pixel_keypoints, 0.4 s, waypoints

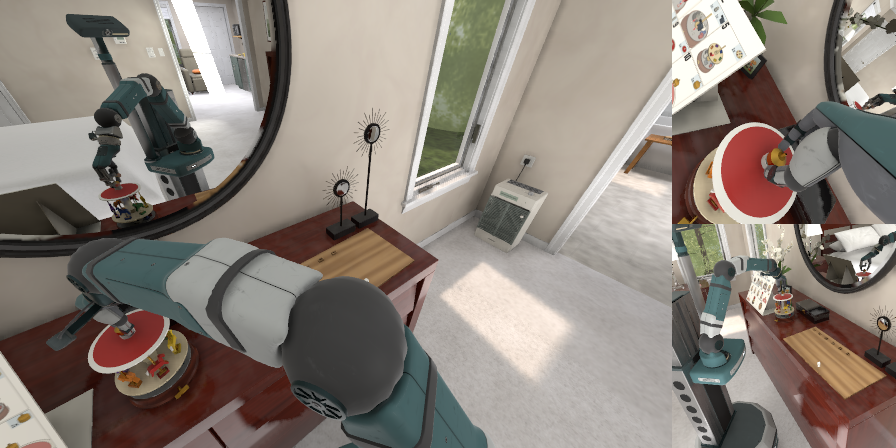R -429 204 493, 0 80 60, -92 -24 31, 15, tips 16 26 124, 15 68 125, 6 45 69. Base. Camera 675, 0 -80 -60

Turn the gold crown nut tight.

R249593500290653503282647497t482508500i517493500m500500499 B500500500
